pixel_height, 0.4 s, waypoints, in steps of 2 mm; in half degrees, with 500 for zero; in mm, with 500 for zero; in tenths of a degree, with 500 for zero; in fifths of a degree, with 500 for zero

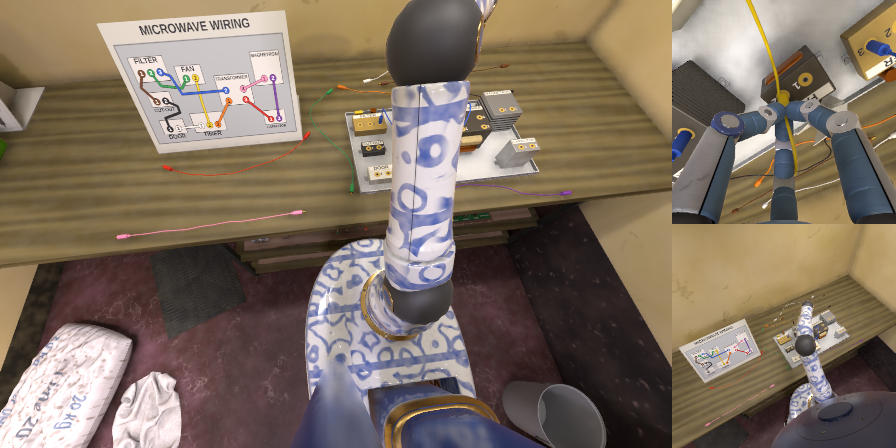R 241 516 578, -4 100 8, -49 -9 87, 1, tips 0 -7 147, 9 5 147, -7 4 146. Base. Head -7 66. Camera 1455, 0 91 41, 100 0 0

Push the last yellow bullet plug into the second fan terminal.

R421112462500500500499t500510495i486491492m512493493 B500500500
